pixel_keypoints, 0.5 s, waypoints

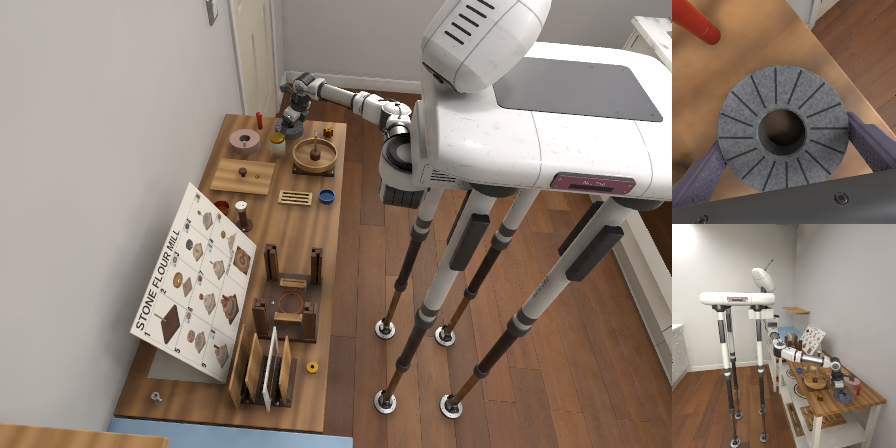R -173 -371 1655, -29 49 82, 51 -65 57, 110. Base. Camera 1073, 5 -63 -77

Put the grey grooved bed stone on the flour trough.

R462323500448364507461347493 B500500500
